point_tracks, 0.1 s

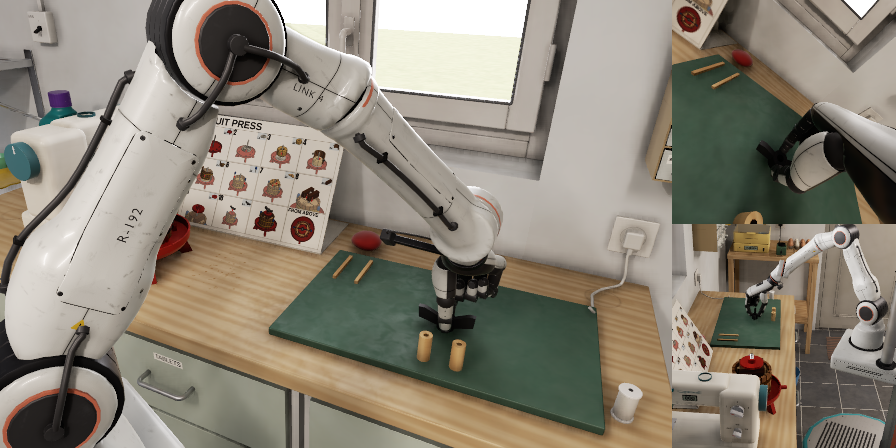R 206 166 926, -2 89 46, 38 -42 82, 11, tips 21 44 177, 22 89 178, 10 63 95, -14 58 85, -30 57 76. Base. Camera 582, 3 -91 -42
0: (455.5, 258.0, 0.870)
1: (445.4, 318.7, 0.914)
2: (448.8, 309.1, 0.939)
3: (0.021, 0.044, 0.177)
4: (0.022, 0.089, 0.178)
5: (0.010, 0.063, 0.095)
6: (-0.014, 0.058, 0.085)
7: (-0.030, 0.057, 0.076)
base: (0.000, 0.000, 0.000)

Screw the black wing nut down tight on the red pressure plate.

0: (455.0, 246.2, 0.863)
1: (445.5, 306.3, 0.910)
2: (447.7, 300.2, 0.927)
3: (0.024, 0.071, 0.168)
4: (0.026, 0.062, 0.169)
5: (0.009, 0.063, 0.091)
6: (-0.014, 0.059, 0.081)
7: (-0.030, 0.058, 0.074)
